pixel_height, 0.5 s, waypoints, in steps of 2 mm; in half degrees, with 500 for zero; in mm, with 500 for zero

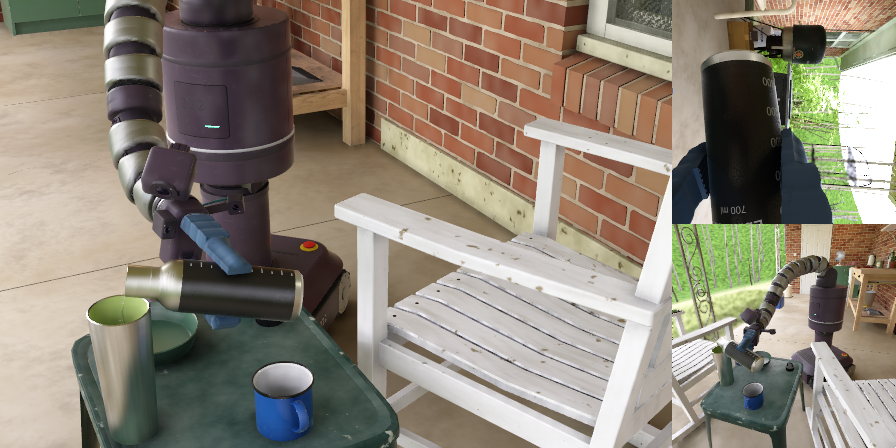R -140 553 1043, 54 7 -84, 20 -98 4, 70. Camera 1233, 0 42 91, 100 1 0

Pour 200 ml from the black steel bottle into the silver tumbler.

R270283326507497518491
